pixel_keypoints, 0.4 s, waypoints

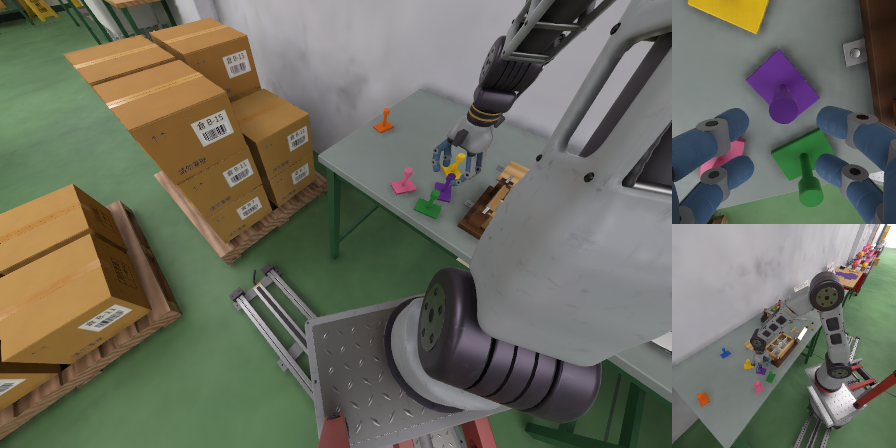R 310 -141 603, 0 56 83, 51 71 -48, 44, tips 19 -30 146, 18 29 146, -18 30 147, -18 -30 147. Base. Camera 520, 0 -56 -83

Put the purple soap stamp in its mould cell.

R629376542604425524614437546t500515500i500486500m500485500r500516500 B501500500
